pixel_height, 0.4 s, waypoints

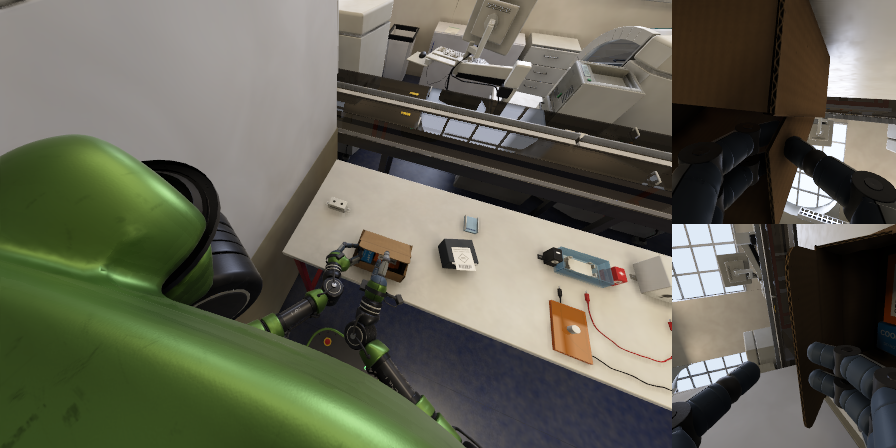R 158 691 284, 36 24 90, -13 97 -21, 36, tips 0 -27 145, 12 26 147, -12 26 147. L 89 825 393, 69 32 65, -68 1 73, 0, tips 0 8 144, 12 -8 146, -12 -7 145. Base. Camera 931, 0 85 52, 100 0 0

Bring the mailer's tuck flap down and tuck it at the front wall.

R382258243500500495499t500500500i500500500m500500500 L357247105499500501500t500492497i500521487m500506497 B500500500
